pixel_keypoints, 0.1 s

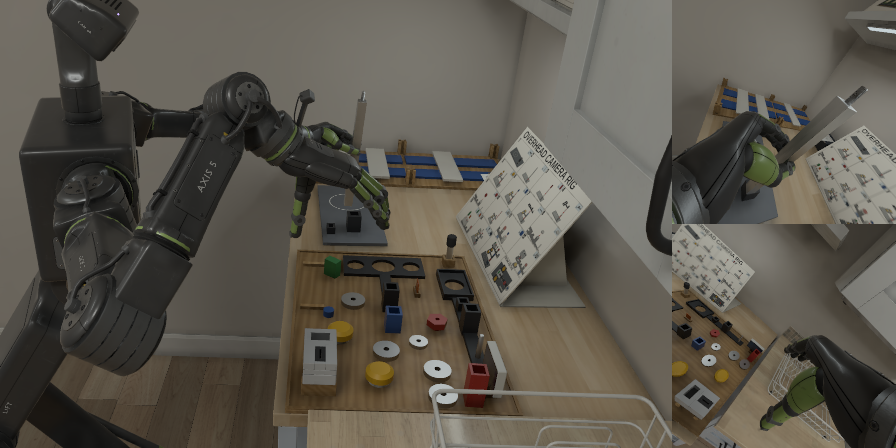R 2 -3 909, 11 87 48, 98 -18 10, 96, tips 15 -12 123, 21 106 124, 4 106 125, -13 107 122, -28 104 102. L 44 -180 1536, 89 37 28, 7 48 -87, 14, tips 13 -30 124, 23 -58 125, 7 -59 125, -10 -43 56, -22 -42 51. Base. Camera 1667, 5 -89 -46

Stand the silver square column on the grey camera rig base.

R490375500460506500541483500 L473359511519389516518384508t505473490i498514495m499512495r500500500l501501501
